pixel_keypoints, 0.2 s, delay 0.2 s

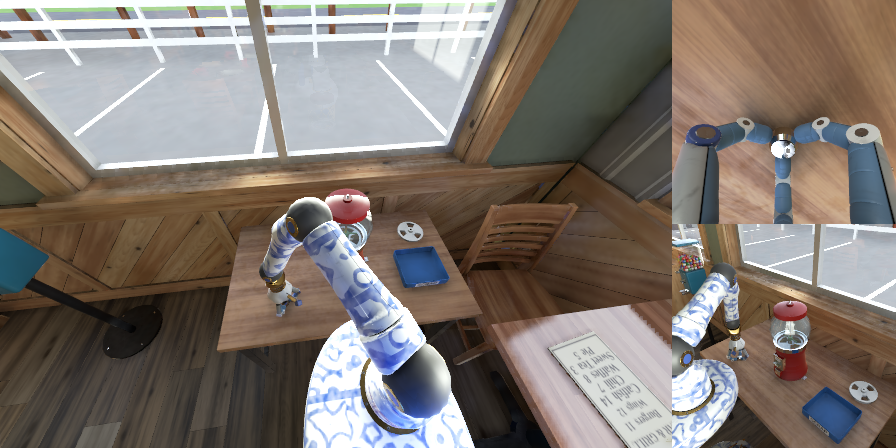R -204 315 896, 0 67 74, -89 33 -30, 28, tips 0 -22 132, 19 10 132, -20 10 131. Base. Head -7 49. Camera 883, 0 -66 -75

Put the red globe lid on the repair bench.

R442591480455607485440618480t500492500i508505500m493505500 B500500500
